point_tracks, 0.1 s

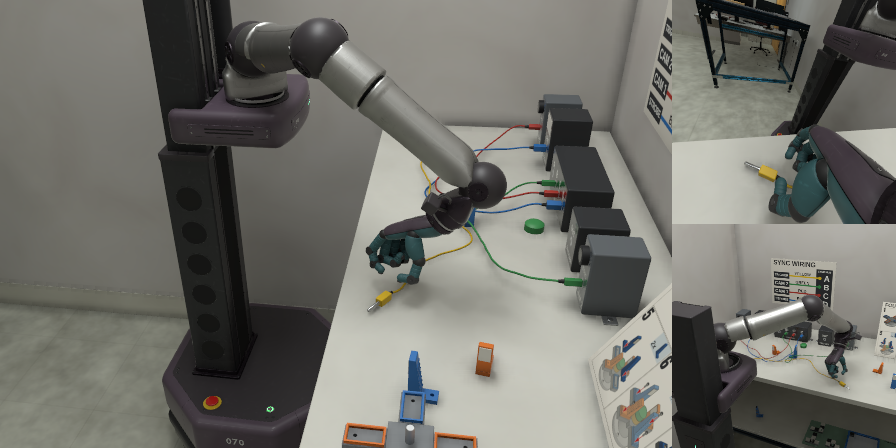R 95 99 1163, -23 95 22, -76 -31 57, 17, tips 17 25 106, 17 69 107, 7 44 74, -10 40 66, -22 39 60. Base. Camera 718, -3 -86 -51
0: (405.5, 214.2, 1.137)
1: (396.9, 282.4, 1.153)
2: (380.2, 275.0, 1.174)
3: (0.017, 0.025, 0.106)
4: (0.017, 0.069, 0.107)
5: (0.007, 0.044, 0.074)
6: (-0.010, 0.040, 0.066)
7: (-0.022, 0.039, 0.060)
base: (0.000, 0.000, 0.000)

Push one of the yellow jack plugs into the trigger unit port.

0: (404.3, 218.3, 1.138)
1: (395.2, 286.4, 1.153)
2: (378.7, 278.8, 1.174)
7: (-0.021, 0.039, 0.060)
